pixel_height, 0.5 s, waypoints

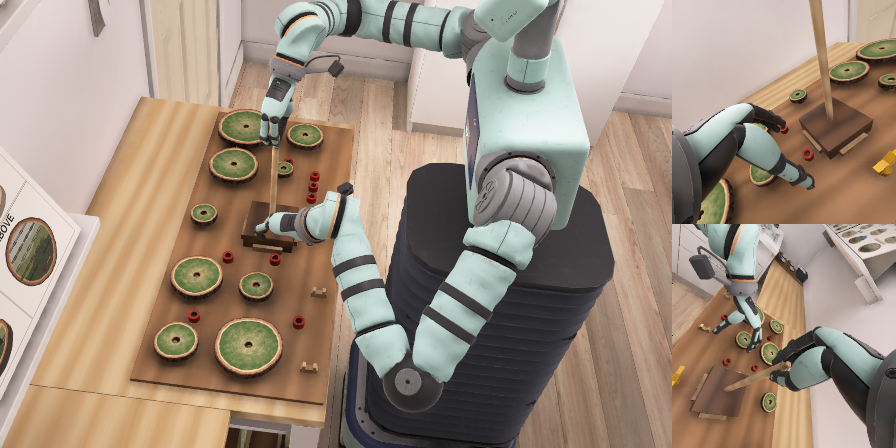R -26 825 997, 1 100 0, -45 1 -89, 3, tips 13 31 104, 20 48 105, 5 46 104. L 5 972 892, 6 93 37, 98 0 -18, 76, tips 12 5 105, 18 -84 106, 4 -83 106. Base. Camera 1083, 7 72 69, 99 -10 0

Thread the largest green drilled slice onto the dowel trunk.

R275137261500472500502t499498500i501501500m500501500 L285235111500500500501t500500500i500500500m500500500 B500499500
